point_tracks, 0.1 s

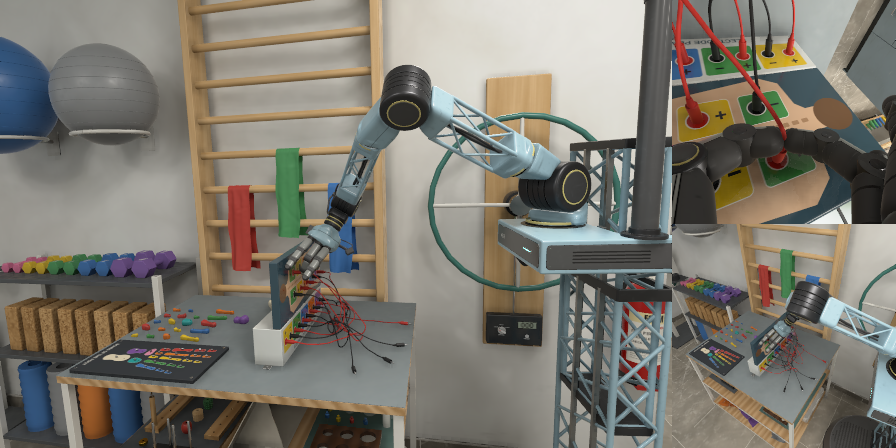R -101 161 1325, -49 85 -20, -9 -27 -96, 0, tips 0 -12 156, 30 99 175, 0 9 159, -30 100 174. Camera 1394, -4 -99 -15
0: (321.8, 241.4, 1.348)
1: (303.3, 274.6, 1.334)
2: (302.2, 273.6, 1.315)
3: (0.000, -0.012, 0.156)
4: (0.030, 0.099, 0.175)
5: (0.000, 0.009, 0.159)
6: (-0.030, 0.100, 0.174)

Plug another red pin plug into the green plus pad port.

0: (320.8, 240.8, 1.348)
1: (302.4, 274.0, 1.334)
2: (301.3, 273.0, 1.315)
3: (0.000, 0.005, 0.145)
5: (0.000, -0.020, 0.138)
6: (-0.030, 0.100, 0.175)
